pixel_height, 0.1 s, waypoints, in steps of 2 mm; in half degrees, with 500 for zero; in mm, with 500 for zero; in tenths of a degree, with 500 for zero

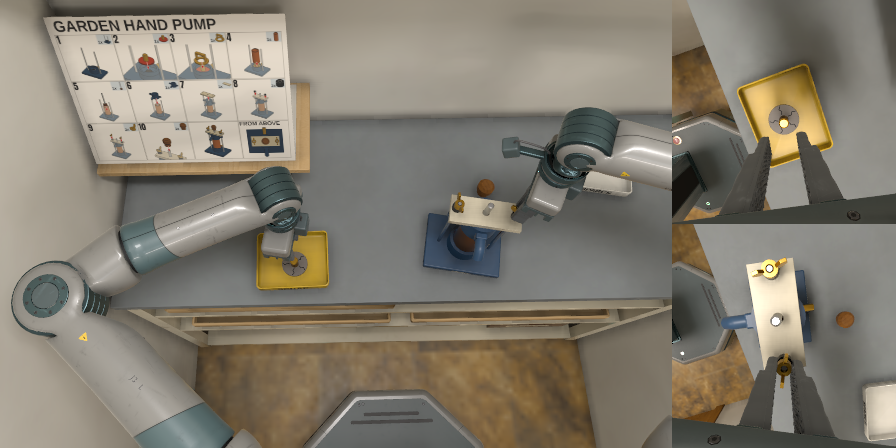R 342 874 353, 0 100 0, 43 0 90, 17. L -95 979 319, 0 100 0, 16 0 99, 32. Base. Camera 1916, 0 94 35, 100 0 0

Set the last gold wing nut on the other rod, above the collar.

R521210521500499500527 L289245468500499500500
